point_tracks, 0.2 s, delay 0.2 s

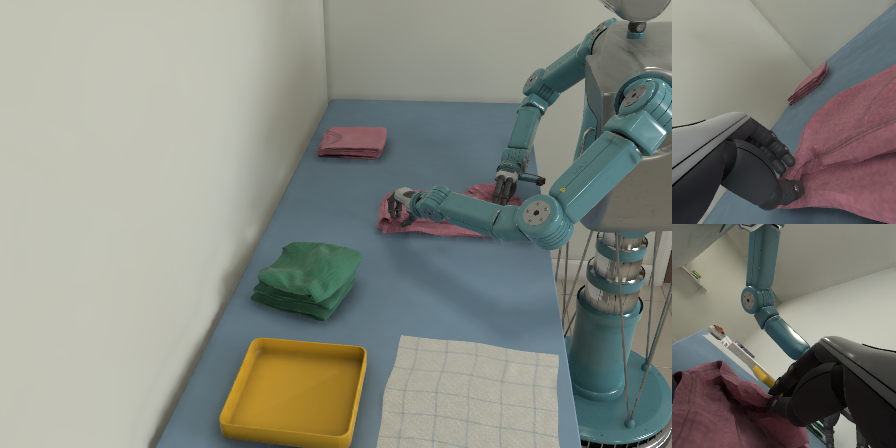R 428 -36 1792, -31 92 -25, -32 -35 -88, 0, tips 16 36 124, 21 49 125, 4 47 126. L 172 -15 1815, -17 59 79, 47 75 -47, 19, tips 15 -30 124, 21 -63 125, 4 -64 125. Base. Camera 966, -4 -86 -52
0: (509.5, 168.4, 1.822)
1: (498.5, 210.8, 1.801)
2: (497.7, 208.1, 1.783)
3: (0.016, 0.036, 0.124)
4: (0.021, 0.049, 0.125)
5: (0.004, 0.047, 0.126)
10: (411.4, 188.8, 1.720)
11: (403.4, 222.9, 1.805)
12: (395.9, 211.9, 1.824)
13: (0.015, -0.030, 0.124)
14: (0.021, -0.063, 0.125)
15: (0.004, -0.064, 0.125)
base: (0.000, 0.000, 0.000)

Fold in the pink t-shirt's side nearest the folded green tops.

0: (509.6, 168.5, 1.822)
1: (498.6, 210.8, 1.801)
2: (497.7, 208.1, 1.783)
3: (0.019, 0.071, 0.107)
4: (0.018, 0.026, 0.113)
5: (0.005, 0.036, 0.119)
10: (409.8, 188.9, 1.726)
11: (400.6, 221.1, 1.814)
12: (395.7, 213.9, 1.826)
13: (0.015, -0.036, 0.124)
14: (0.021, -0.054, 0.126)
15: (0.004, -0.056, 0.125)
